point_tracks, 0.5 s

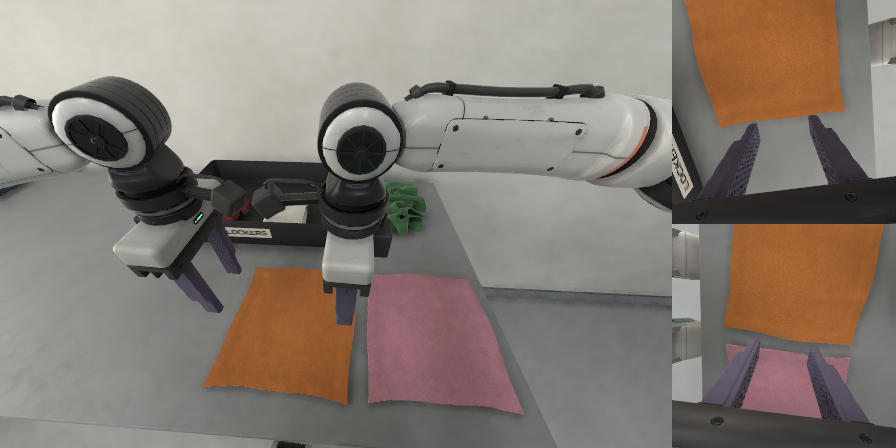R 16 116 357, -1 73 68, 10 -68 73, 58. L -186 101 371, 0 73 69, -10 68 -72, 60. Base. Head 6 43. Camera 474, 0 -73 -68
0: (348.4, 245.8, 0.275)
1: (343.2, 319.9, 0.328)
2: (346.4, 274.8, 0.385)
10: (190.0, 234.0, 0.288)
11: (210.1, 307.3, 0.342)
12: (232.8, 264.5, 0.399)
base: (0.000, 0.000, 0.000)
head: (0.099, 0.751)

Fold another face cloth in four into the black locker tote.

0: (348.4, 246.0, 0.273)
1: (343.3, 320.4, 0.327)
2: (346.4, 274.9, 0.384)
10: (189.1, 234.5, 0.287)
11: (209.5, 308.0, 0.340)
12: (232.4, 264.9, 0.398)
base: (0.026, 0.000, 0.000)
head: (0.101, 0.749)
